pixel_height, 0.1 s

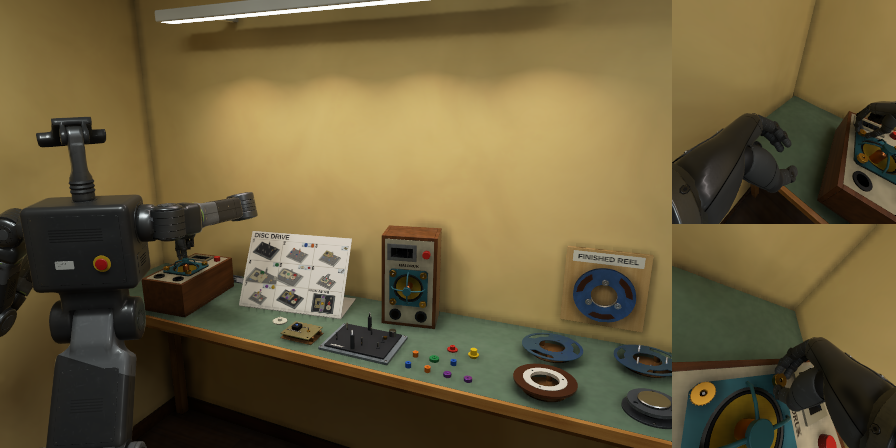R -641 680 2018, 0 100 0, -52 0 85, 14, tips 14 33 124, 25 62 125, 6 63 125, -9 40 58, -21 40 52. L -887 615 1845, 64 71 30, 42 0 -91, 29, tips 15 -25 124, 24 -68 125, 6 -69 126, -10 -40 66, -21 -39 60. Base. Camera 836, -1 26 96, 100 2 0

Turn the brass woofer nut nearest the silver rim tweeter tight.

R182257155500542500486t503512496i498492498m500495498r500501498l500501499 L102257221500500500501t500501500m500500500r500500499l500500500
